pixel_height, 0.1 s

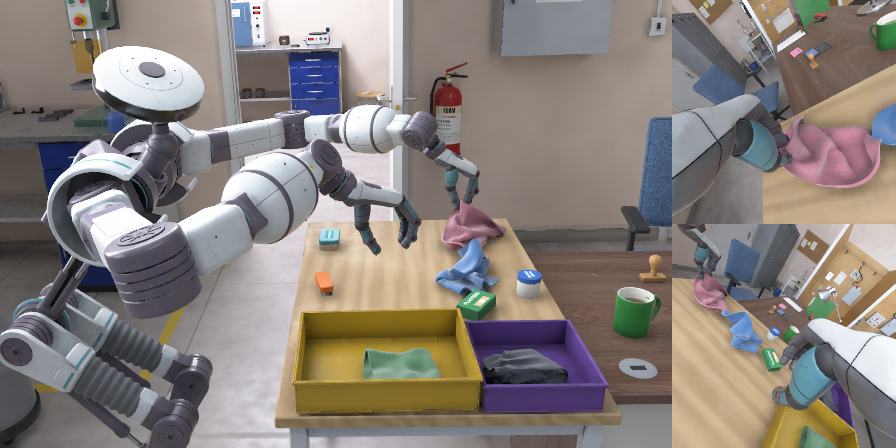R 97 562 1304, 20 98 5, 95 -21 23, 42, tips 21 27 153, 30 89 155, 6 89 154. L 345 662 1799, 3 100 1, -100 3 -9, 0, tips 21 -46 154, 31 -64 155, 6 -63 154. Base. Camera 757, -1 37 93, 100 3 0

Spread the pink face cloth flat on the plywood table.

R388241195t500500500i500500500m500500500 L460201101500497500500t503467486i498523490m501509495 B500500500
